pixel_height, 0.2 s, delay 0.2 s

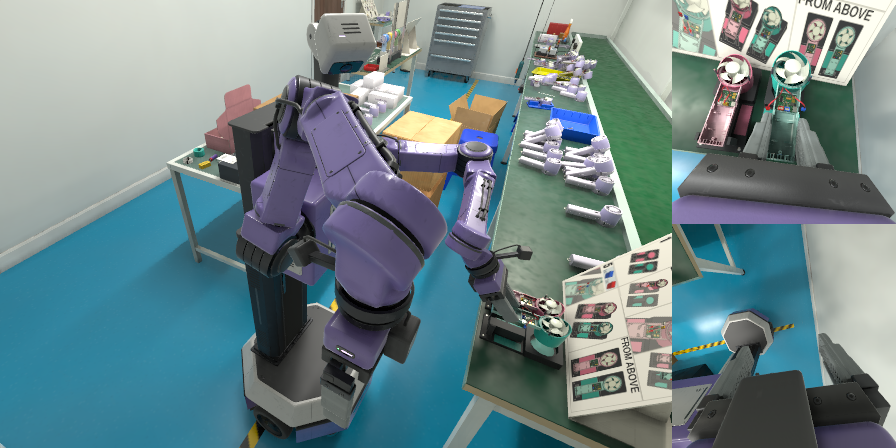R 45 377 210, 0 100 0, -50 0 -87, 94. L 437 631 513, 61 73 -30, -44 0 -90, 35. Base. Camera 720, 3 61 79, 100 -5 0

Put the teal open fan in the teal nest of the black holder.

R358371344 L506319054500500500490 B500500500
